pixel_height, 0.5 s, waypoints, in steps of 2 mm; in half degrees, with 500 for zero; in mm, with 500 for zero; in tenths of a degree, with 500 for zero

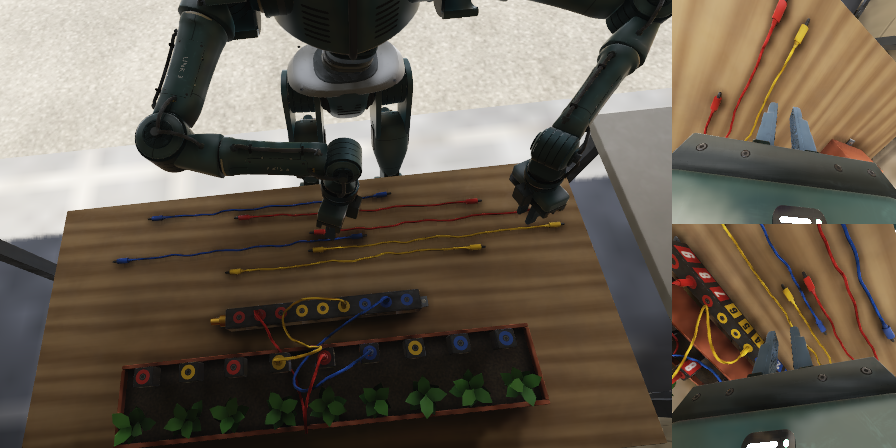R -39 775 324, -14 97 -19, 28 22 93, 19. L 383 801 363, 13 98 -15, 37 -18 -91, 19. Base. Camera 1729, -4 92 40, 100 4 0

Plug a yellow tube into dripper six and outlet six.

R335238447530466546500 L547216445531528456500 B500500500
